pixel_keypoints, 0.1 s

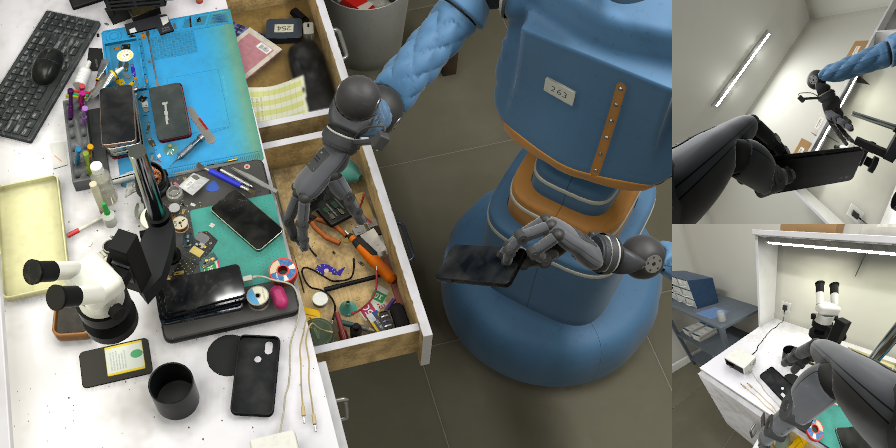R -9 7 1670, 24 84 49, -92 36 -16, 88, tips 16 -6 124, 28 99 125, 6 99 125, -13 40 66. L 274 54 1598, -89 45 5, 40 73 56, 3, tips 17 -36 123, 24 -55 125, 6 -56 124, -14 -43 56. Camera 1709, -3 -54 -84

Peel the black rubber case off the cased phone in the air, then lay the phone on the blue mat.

R491410506541478506489524503t500500500i500500500m500500500r500500500 L729487512663545512660533514t506469485i498521490m500515491r500500500
